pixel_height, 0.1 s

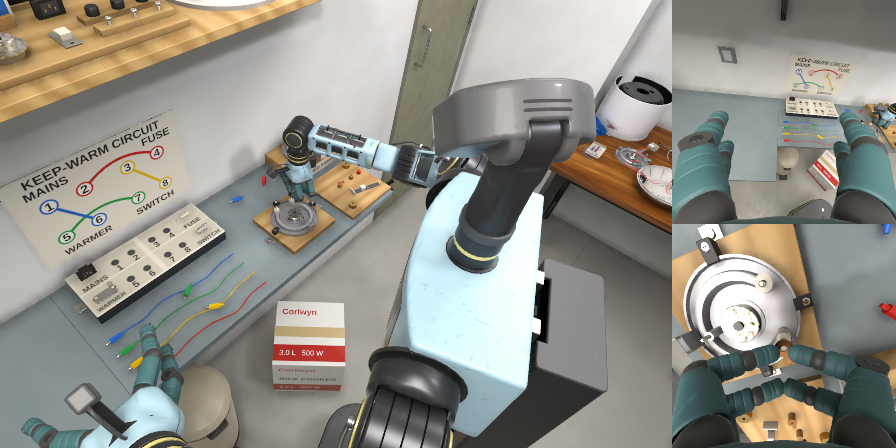R -41 918 921, 0 100 0, -51 0 86, 6, tips 19 -11 109, 19 11 109, -19 6 107, -19 -7 107. L -208 489 183, -62 46 63, 66 -12 74, 112, tips 19 66 131, 19 -66 131, -19 -66 131, -19 66 131. Base. Camera 976, 6 75 66, 100 -8 0

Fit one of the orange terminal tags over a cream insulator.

R296195056500500500494t500503498i500495497m500498499r500501499 L105388487 B500500500
